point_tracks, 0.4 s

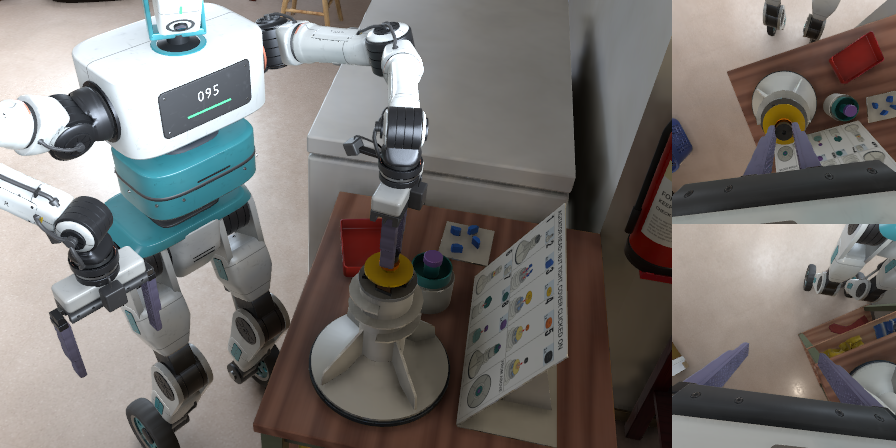R -353 195 1138, -2 75 66, 71 -45 54, 128. L 95 52 1217, -2 76 65, 37 -60 71, 30. Base. Camera 1881, 2 -75 -66
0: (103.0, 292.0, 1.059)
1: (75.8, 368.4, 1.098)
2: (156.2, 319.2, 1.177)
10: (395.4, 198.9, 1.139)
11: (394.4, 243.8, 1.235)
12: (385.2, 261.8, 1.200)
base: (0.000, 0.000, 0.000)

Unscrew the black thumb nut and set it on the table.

0: (102.9, 292.2, 1.059)
1: (75.7, 368.6, 1.098)
2: (156.2, 319.4, 1.177)
10: (394.7, 199.1, 1.138)
11: (386.3, 249.4, 1.224)
12: (392.5, 256.4, 1.210)
